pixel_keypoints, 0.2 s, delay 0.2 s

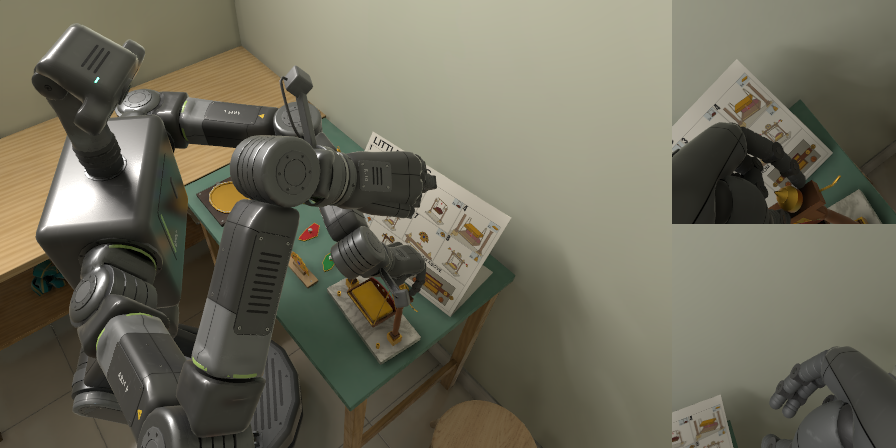R 82 -55 662, 21 10 97, 98 -5 -21, 22, tips 15 28 125, 24 65 126, 7 65 125, -10 40 66, -22 39 60. L 138 132 1005, 3 62 79, -84 44 -31, 2, tips 1 -35 124, 29 -59 126, 7 -45 70, -10 -42 61, -22 -41 56. Base. Camera 1110, 0 -63 -77

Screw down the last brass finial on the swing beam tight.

R549409500542440501577437499t500499500i500500500m500500500r500500500l500500500 L571545500560601498572589502t516507500i486494499m500500500r500500500l500500500 B500500500
